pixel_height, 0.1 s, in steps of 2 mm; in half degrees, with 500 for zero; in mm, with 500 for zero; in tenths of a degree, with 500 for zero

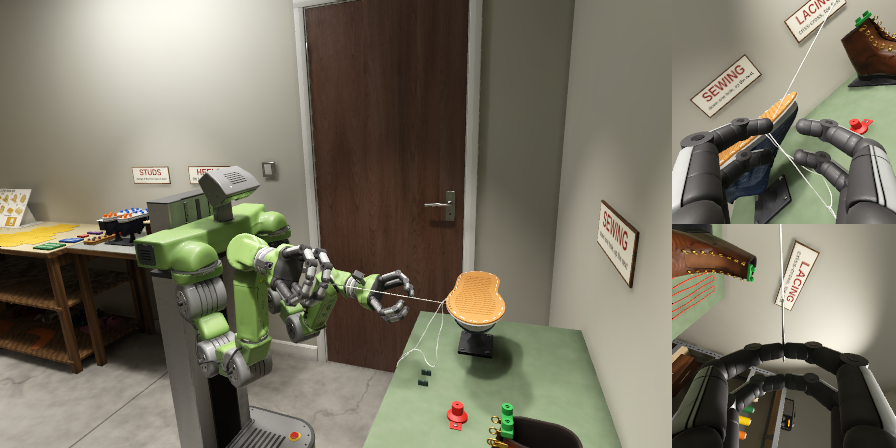R -41 274 675, 66 0 -76, 31 -91 27, 0, tips 18 -6 130, 18 6 131, -18 6 130, -18 -6 130. L 163 450 962, 81 0 -59, -45 65 -61, 22, tips 19 19 131, 18 -19 131, -18 -19 131, -18 19 131. Base. Camera 1444, -1 24 97, 100 5 0

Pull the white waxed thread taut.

R288277600500500500500t500502499i500495497m500495498r500504497 L406297504518510485501t500500500i500500500m500500500r500500500 B500500500
